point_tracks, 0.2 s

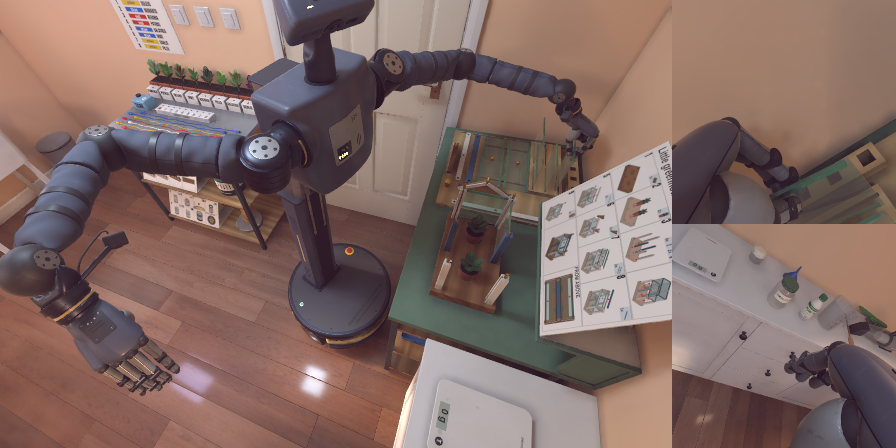R -326 223 564, 8 61 79, 77 46 -43, 96, tips 15 -12 123, 21 106 124, 4 106 125, -13 107 122, -28 104 102. L 797 -238 1063, 11 68 73, -92 -21 33, 0, tips 15 -39 124, 25 -51 126, 7 -53 125, -10 -41 56, -22 -41 51. Base. Camera 913, -8 -61 -79
0: (108.8, 324.2, 0.469)
1: (135.6, 328.7, 0.589)
2: (169.8, 370.1, 0.539)
3: (0.015, -0.012, 0.123)
4: (0.021, 0.106, 0.124)
5: (0.004, 0.106, 0.125)
6: (-0.013, 0.107, 0.122)
7: (-0.028, 0.104, 0.102)
10: (589.8, 119.2, 0.976)
11: (569.3, 151.6, 1.066)
12: (576.2, 152.4, 1.060)
13: (0.015, -0.039, 0.124)
14: (0.025, -0.051, 0.126)
15: (0.007, -0.053, 0.125)
16: (-0.010, -0.041, 0.056)
17: (-0.022, -0.041, 0.051)
base: (0.000, 0.000, 0.000)

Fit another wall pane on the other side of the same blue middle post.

0: (108.6, 324.4, 0.470)
1: (135.5, 328.8, 0.589)
2: (169.6, 370.3, 0.539)
10: (593.5, 113.4, 0.959)
11: (572.3, 146.8, 1.049)
12: (579.5, 147.6, 1.043)
13: (0.018, -0.057, 0.117)
14: (0.022, -0.041, 0.122)
15: (0.006, -0.045, 0.121)
16: (-0.011, -0.043, 0.055)
17: (-0.021, -0.042, 0.051)
